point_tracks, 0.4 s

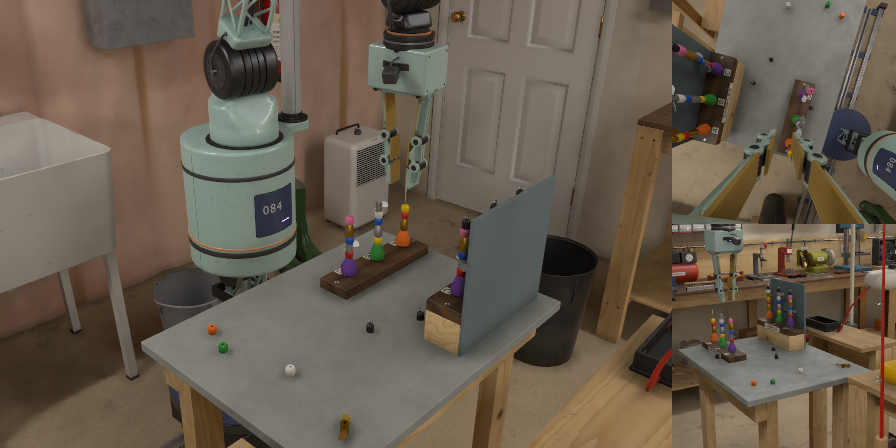R 127 -98 1291, 0 90 44, -80 -26 53, 30. Camera 682, 1 -90 -43
0: (404.5, 109.9, 1.238)
1: (412.9, 174.2, 1.277)
2: (390.6, 168.4, 1.304)

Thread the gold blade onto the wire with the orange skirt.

0: (396.3, 129.9, 1.153)
1: (406.1, 197.8, 1.194)
2: (380.9, 192.1, 1.216)
